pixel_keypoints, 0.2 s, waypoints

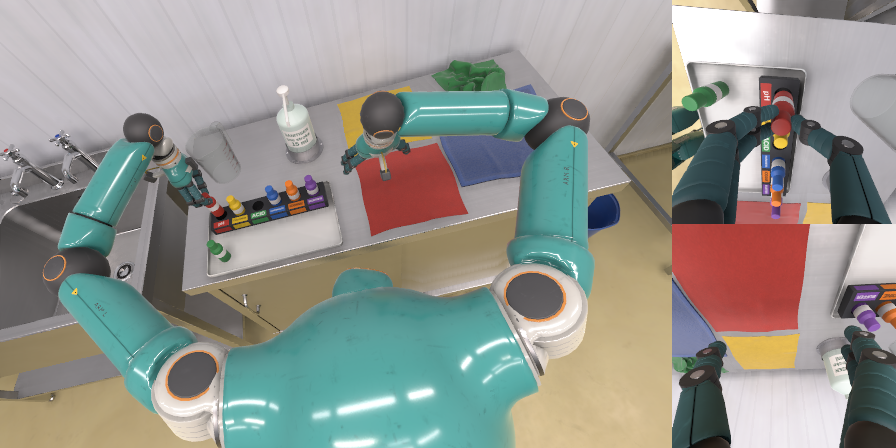R 93 -155 764, 8 10 99, -97 25 5, 126, tips 0 -75 146, 12 74 147, -12 74 147. L -352 -76 866, 18 49 85, -19 -83 52, 12, tips 0 15 145, 12 -14 146, -12 -16 147. Base. Camera 1665, -18 -50 -85

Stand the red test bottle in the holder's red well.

L342417506369454502369464509t500491496i500505498m500509497 B500500500
